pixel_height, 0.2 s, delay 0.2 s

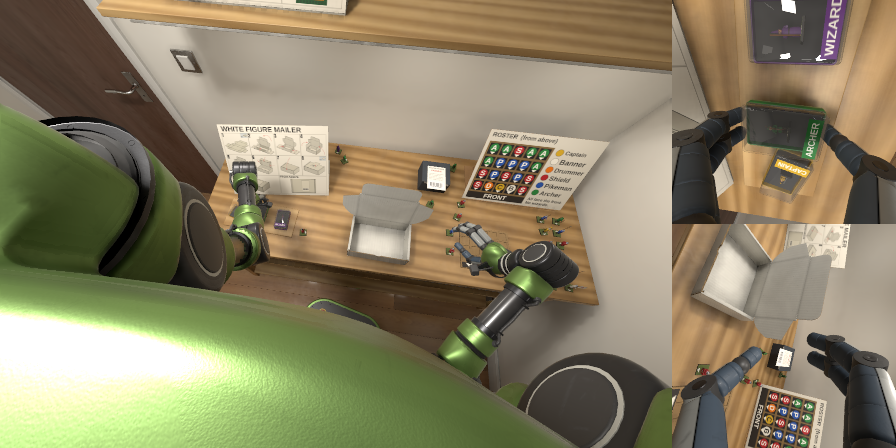R 365 704 254, -42 56 72, -23 -83 51, 50, tips 0 -34 146, 12 33 146, -12 33 147. L -318 955 452, 2 99 10, -19 10 -98, 79, tips 0 48 145, 12 -48 146, -12 -49 147. Base. Head 22 67. Camera 999, 0 92 39, 100 0 0

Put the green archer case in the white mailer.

R459237295500500500501t500500500i500500500m500500500 L260206120513520496485t500475497i500523498m500521498 B500500500
